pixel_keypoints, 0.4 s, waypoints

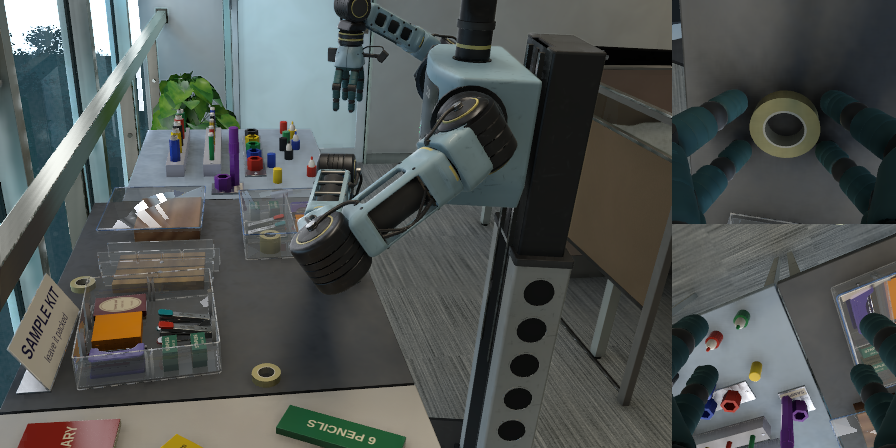R 30 -301 1567, -4 91 42, -21 41 -89, 90, tips 19 -53 131, 19 53 131, -19 53 131, -19 -53 131. L 7 101 1284, 2 90 44, -95 16 -28, 43, tips 19 29 131, 19 -30 131, -19 -30 131, -19 29 131. Base. Camera 1451, 4 -91 -42

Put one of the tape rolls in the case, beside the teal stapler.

R513240500t500500500m500500500r500499500 L501494500490578502515571499t500495500i500505500m500505500r500495500 B500500500
